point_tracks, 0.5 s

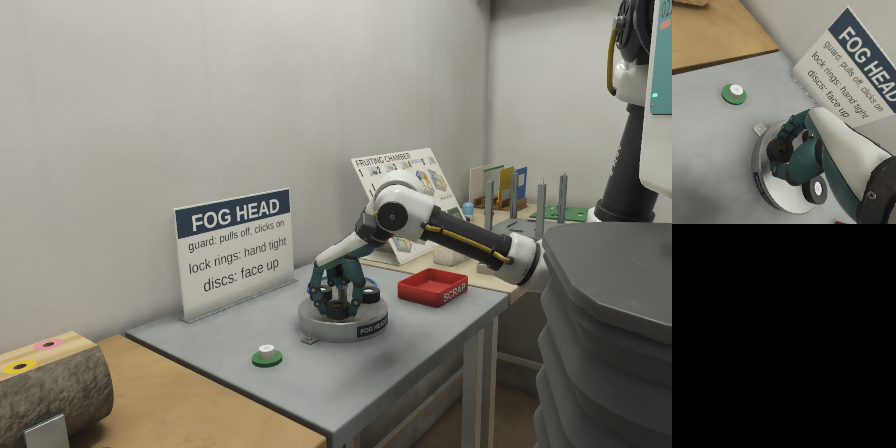R 4 142 854, 3 98 22, -92 -6 39, 34, tips 15 22 124, 24 71 126, 6 71 125, -9 40 63, -21 39 57. Camera 1234, -3 -98 -21
0: (335.0, 238.1, 0.828)
1: (352.0, 307.4, 0.844)
2: (323.0, 303.6, 0.865)
3: (0.015, 0.022, 0.124)
4: (0.024, 0.071, 0.126)
5: (0.006, 0.071, 0.125)
6: (-0.009, 0.040, 0.063)
7: (-0.021, 0.039, 0.057)

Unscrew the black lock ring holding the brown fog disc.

0: (334.5, 237.8, 0.828)
1: (345.9, 302.4, 0.865)
2: (327.9, 308.4, 0.841)
3: (0.016, 0.038, 0.120)
4: (0.023, 0.060, 0.123)
5: (0.006, 0.064, 0.123)
6: (-0.010, 0.041, 0.058)
7: (-0.021, 0.040, 0.053)
